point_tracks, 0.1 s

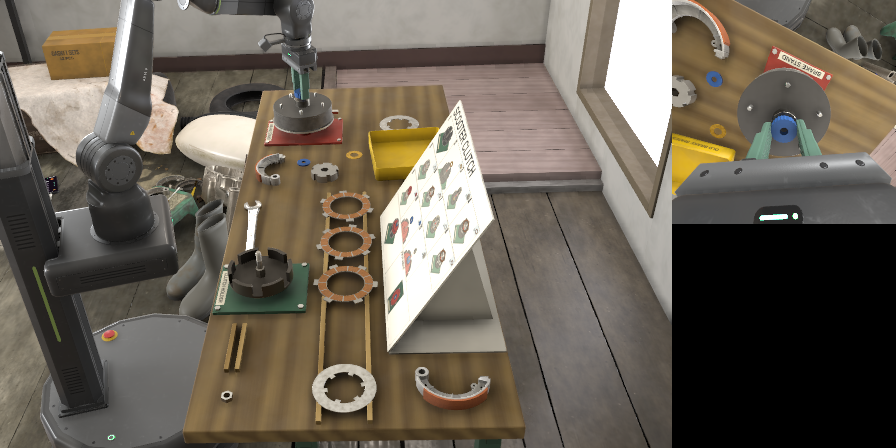R -90 -346 1918, 4 82 57, -46 -49 74, 34. Base. Camera 929, -4 -82 -57
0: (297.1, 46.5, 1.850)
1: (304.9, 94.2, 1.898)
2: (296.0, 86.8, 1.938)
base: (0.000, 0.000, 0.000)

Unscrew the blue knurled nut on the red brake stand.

0: (296.6, 45.4, 1.848)
1: (305.6, 94.2, 1.891)
2: (294.4, 84.9, 1.941)
